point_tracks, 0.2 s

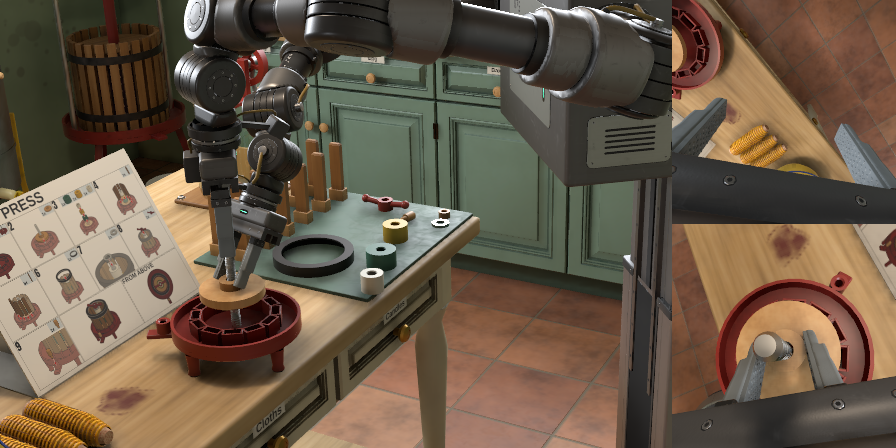R -171 86 1824, -34 94 -5, -73 -23 65, 39. L -149 8 1511, 6 92 39, 12 38 -92, 110. Base. Camera 916, -6 -92 -39
0: (255.5, 206.8, 1.830)
1: (242.1, 280.6, 1.805)
2: (218.1, 271.2, 1.843)
10: (215.8, 144.9, 1.464)
11: (226.0, 248.4, 1.451)
12: (223.5, 211.3, 1.570)
base: (0.000, 0.000, 0.000)

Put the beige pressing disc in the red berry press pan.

0: (257.7, 228.4, 1.846)
1: (242.3, 301.0, 1.824)
2: (222.4, 292.9, 1.856)
10: (215.8, 145.1, 1.464)
11: (226.1, 248.6, 1.451)
12: (223.5, 211.5, 1.570)
